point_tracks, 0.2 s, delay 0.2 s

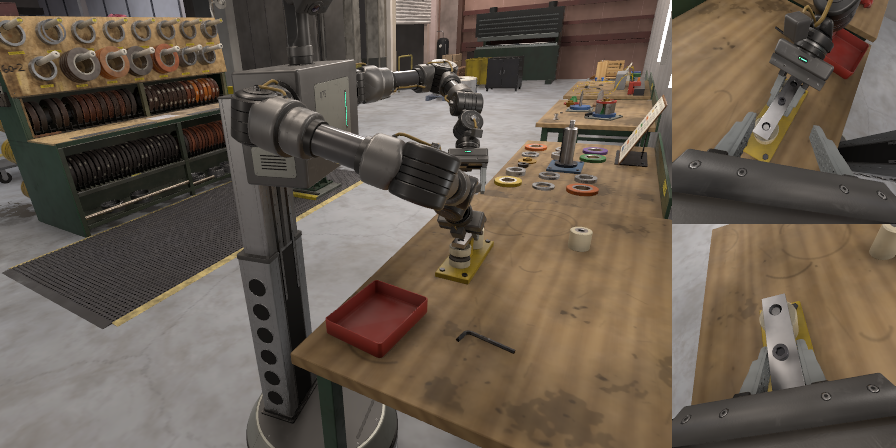R 367 28 1157, 43 40 81, 83 17 -53, 34. L 373 -101 1188, -12 93 -34, -97 -4 24, 72. Base. Camera 592, -7 -92 -40
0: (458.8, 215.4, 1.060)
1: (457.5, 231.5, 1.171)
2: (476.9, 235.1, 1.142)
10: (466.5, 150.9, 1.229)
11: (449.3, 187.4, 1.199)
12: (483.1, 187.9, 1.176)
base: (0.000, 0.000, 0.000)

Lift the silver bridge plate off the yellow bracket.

0: (459.0, 211.4, 1.054)
1: (459.6, 228.0, 1.163)
2: (475.4, 230.9, 1.139)
10: (466.3, 150.8, 1.228)
11: (449.1, 187.3, 1.198)
12: (483.0, 187.8, 1.176)
